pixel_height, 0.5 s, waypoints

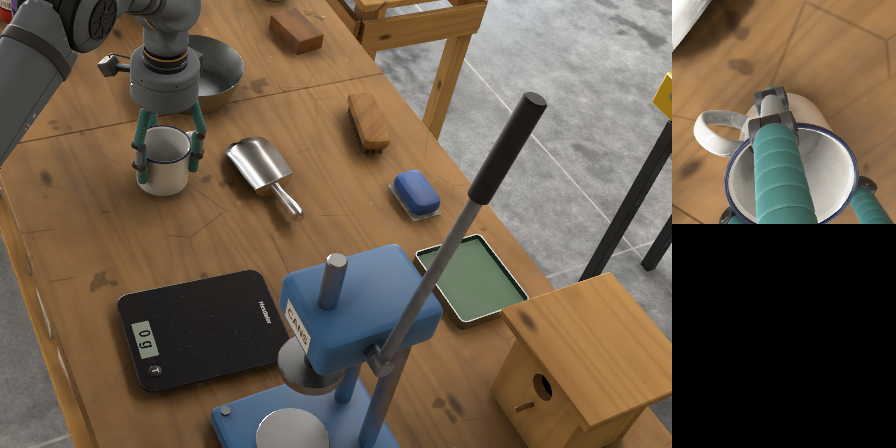R -118 1006 1060, 0 100 0, 46 0 -89, 83. Camera 1055, 12 72 69, 99 -16 0

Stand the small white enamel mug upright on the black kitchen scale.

R175169100500500500492
